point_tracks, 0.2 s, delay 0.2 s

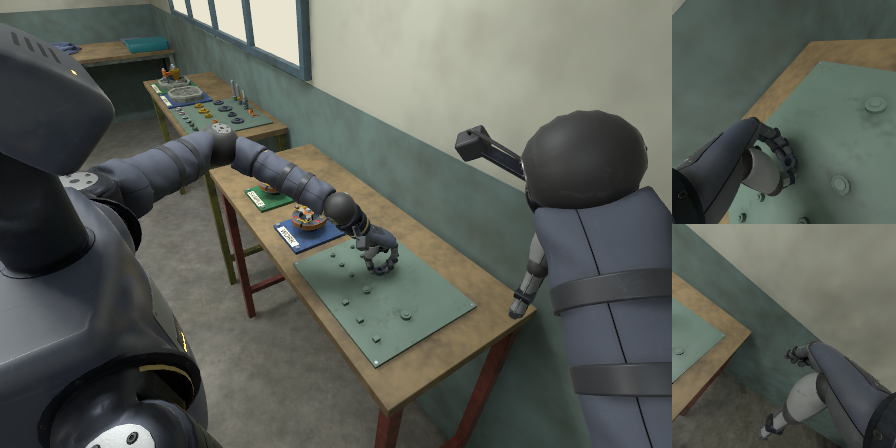R 248 73 431, 0 81 59, 83 -33 45, 96, tips 15 -12 123, 21 106 124, 4 106 125, -13 107 122, -28 104 102. L 113 112 949, 0 80 60, -96 17 -23, 19, tips 16 -28 124, 23 -62 125, 6 -62 125, -10 -40 64, -21 -39 58. Base. Camera 672, 0 -80 -60
0: (589.7, 198.8, 0.360)
1: (517.5, 307.2, 0.405)
2: (574.5, 266.5, 0.457)
3: (0.015, -0.012, 0.123)
4: (0.021, 0.106, 0.124)
5: (0.004, 0.106, 0.125)
6: (-0.013, 0.107, 0.122)
7: (-0.028, 0.104, 0.102)
10: (382.5, 229.8, 0.878)
11: (371.9, 268.3, 0.945)
12: (386.2, 265.2, 0.954)
13: (0.016, -0.028, 0.124)
14: (0.023, -0.062, 0.125)
15: (0.006, -0.062, 0.125)
16: (-0.010, -0.040, 0.064)
17: (-0.021, -0.039, 0.058)
base: (0.000, 0.000, 0.000)

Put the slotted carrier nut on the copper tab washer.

10: (382.7, 226.7, 0.872)
11: (374.8, 265.1, 0.941)
12: (383.6, 263.2, 0.947)
13: (0.016, -0.040, 0.120)
14: (0.022, -0.056, 0.123)
15: (0.006, -0.055, 0.122)
16: (-0.010, -0.040, 0.060)
17: (-0.020, -0.040, 0.054)
